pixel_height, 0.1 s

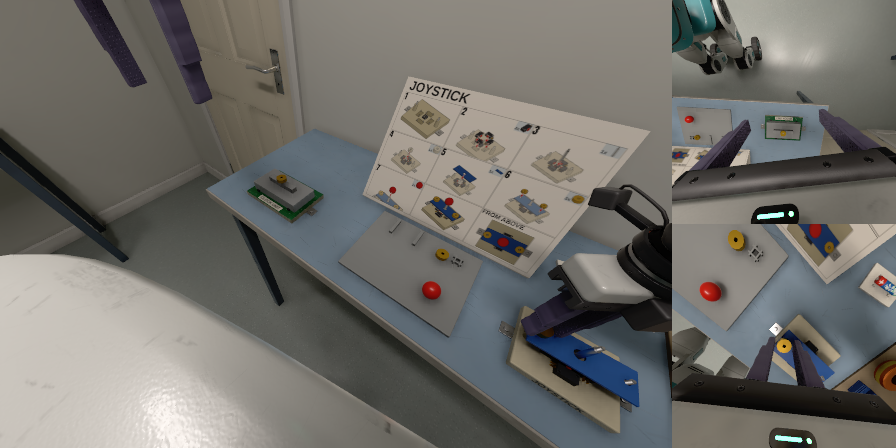R 328 378 119, 0 100 0, 100 0 -6, 33. L -241 114 364, 0 100 0, -89 0 45, 128. Base. Camera 444, 0 75 66, 100 0 0

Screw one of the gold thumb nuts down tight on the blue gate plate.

R545326066500478500479 L164082330
